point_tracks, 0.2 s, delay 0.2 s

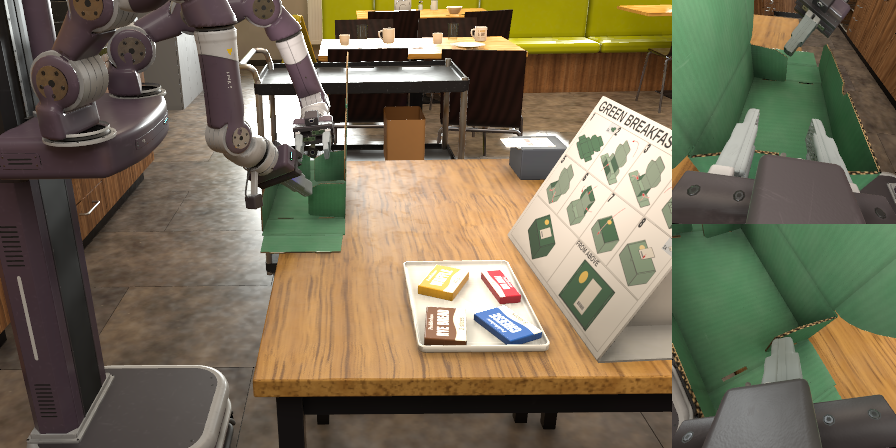R -61 -73 1355, 57 37 74, 82 -26 -50, 0. L -53 -162 1555, 0 63 -78, -99 9 7, 51. Base. Camera 520, -2 -92 -38
0: (265.5, 160.3, 1.266)
1: (300.1, 187.9, 1.360)
2: (308.2, 185.1, 1.350)
10: (313.0, 124.6, 1.648)
11: (296.3, 153.4, 1.558)
12: (327.2, 150.3, 1.553)
base: (0.000, 0.000, 0.000)

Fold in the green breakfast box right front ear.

0: (243.7, 136.4, 1.219)
1: (261.0, 180.4, 1.312)
2: (271.0, 178.8, 1.308)
10: (313.2, 128.9, 1.652)
11: (296.2, 157.9, 1.561)
12: (328.2, 155.1, 1.557)
